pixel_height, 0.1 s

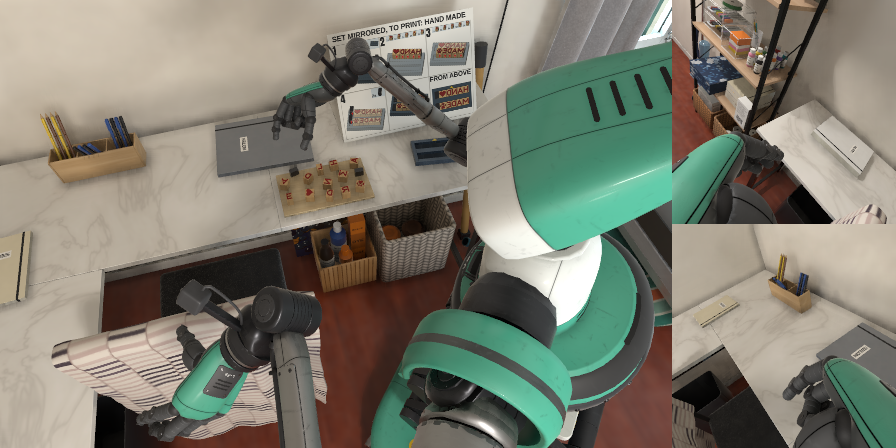R -136 692 719, -32 69 -65, -78 20 59, 46, tips 15 5 125, 15 87 125, 6 43 74, -10 40 66, -22 39 60. L -259 603 189, -72 60 36, 28 -22 93, 96, tips 15 12 123, 21 -106 124, 4 -106 125, -13 -107 122, -28 -104 102. Base. Camera 981, -4 81 58, 100 5 0

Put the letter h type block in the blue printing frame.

R297129292519480492484t500512500i500488500m500501500r500500500l500500500 L165375378 B500500500
